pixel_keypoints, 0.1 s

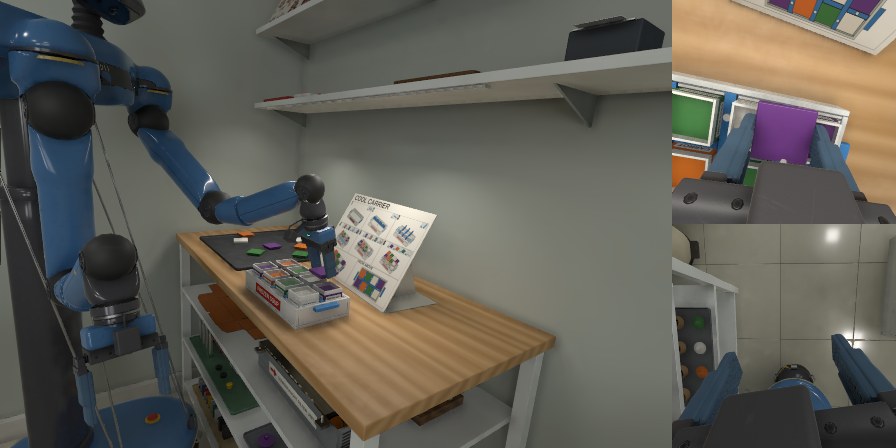R -321 273 584, 15 99 -2, -71 10 -70, 94. L -33 120 1003, 14 92 36, 60 21 -77, 57. Base. Camera 1232, 6 -98 -20

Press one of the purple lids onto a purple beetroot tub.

R283645500 L483508470498578473484566467 B500500500
